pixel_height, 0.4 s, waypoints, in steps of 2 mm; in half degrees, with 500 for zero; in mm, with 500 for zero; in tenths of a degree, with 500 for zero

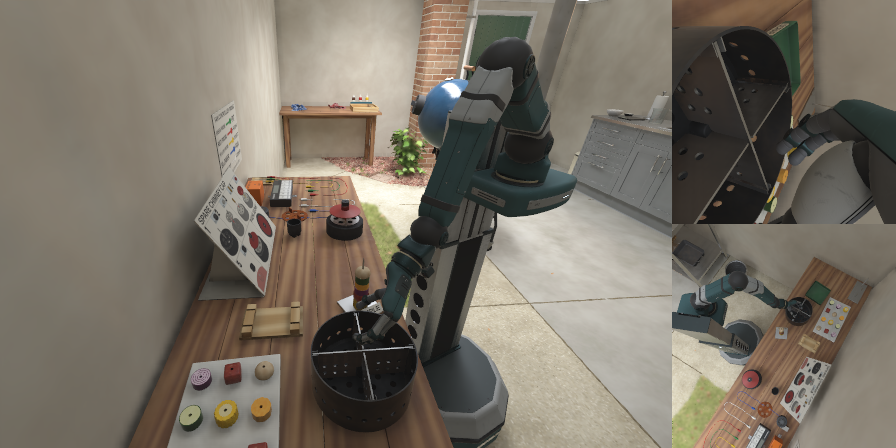R 62 494 472, -71 70 9, -6 7 -100, 72, tips 15 4 124, 24 90 125, 6 90 125. Base. Camera 1488, 1 48 88, 100 -2 0

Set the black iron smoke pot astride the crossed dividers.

R337297496479545472500t500500500i500500500m500500500 B500500500
